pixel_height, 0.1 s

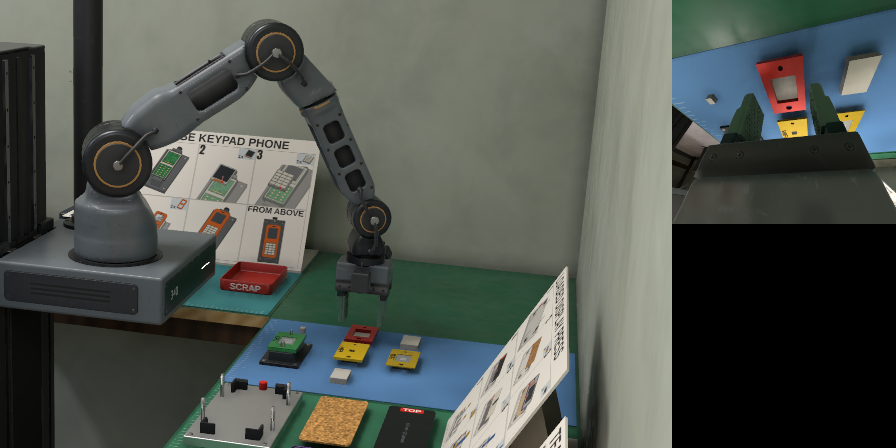R 82 647 1925, 0 100 0, 98 0 -20, 59. Base. Camera 692, 1 24 97, 100 -5 0

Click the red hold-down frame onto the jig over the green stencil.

R362319037
